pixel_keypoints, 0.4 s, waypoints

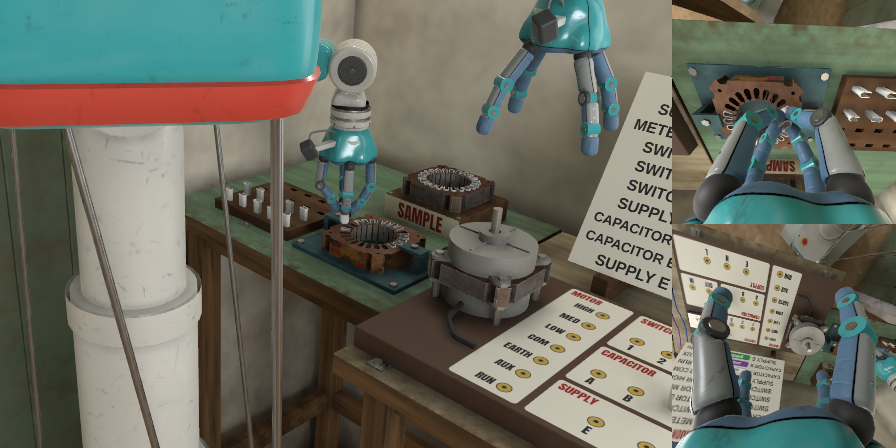R 218 -104 806, -6 92 40, -28 -40 87, 126, tips 0 -73 123, 72 0 123, 0 72 123, -72 0 123. L 13 -29 1203, -5 92 39, -100 -3 -8, 10, tips 0 12 123, 8 0 123, 0 -11 123, -10 0 124. Base. Camera 534, 6 -92 -40

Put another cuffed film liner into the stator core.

R731167499751379499676319499 L513367500502479500515480499t500496498i496500498m501508496r507500496 B500500500
